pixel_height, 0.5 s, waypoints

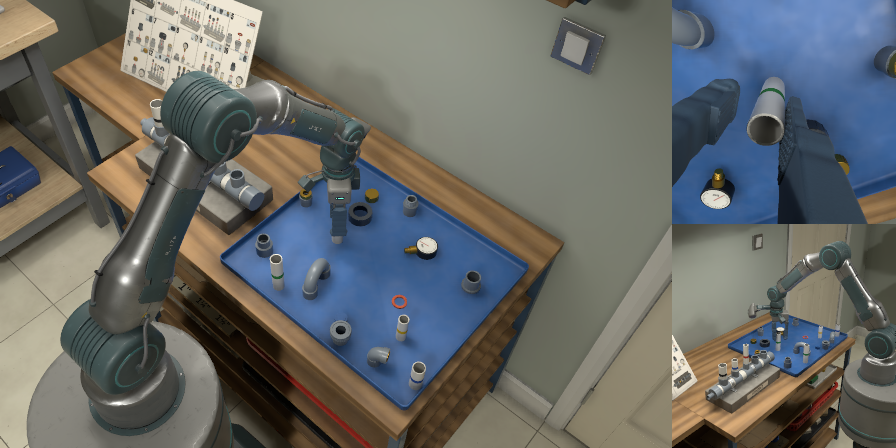R 15 1132 942, 0 100 0, -5 0 100, 39. Base. Camera 1209, 1 78 63, 100 -1 0

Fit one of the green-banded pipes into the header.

R337214078500500500461 B500500500
